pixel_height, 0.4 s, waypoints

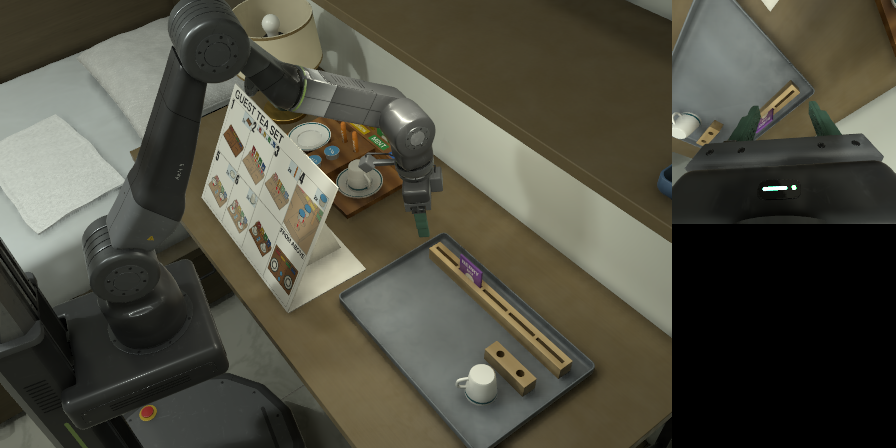R 77 969 930, 12 99 2, 10 -3 99, 70. Base. Camera 1126, -7 72 69, 100 10 0

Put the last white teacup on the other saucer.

R461278126497496481500 B500500500
